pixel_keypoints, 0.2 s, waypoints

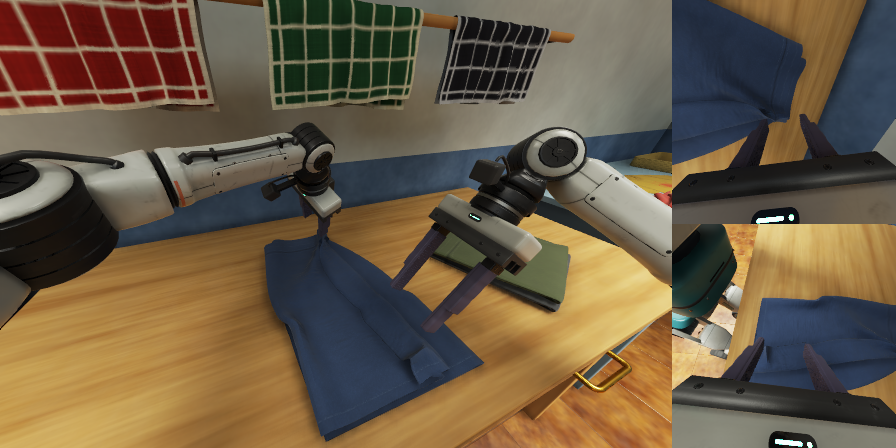R 123 121 352, -55 80 25, -32 -48 82, 73. L -55 -5 592, -6 45 89, -63 -71 32, 58. Base. Head -8 30. Camera 1196, 0 -87 -50

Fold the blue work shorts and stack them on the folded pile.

R618519501590649509554578520 L462462442461486458479521438 B500500500
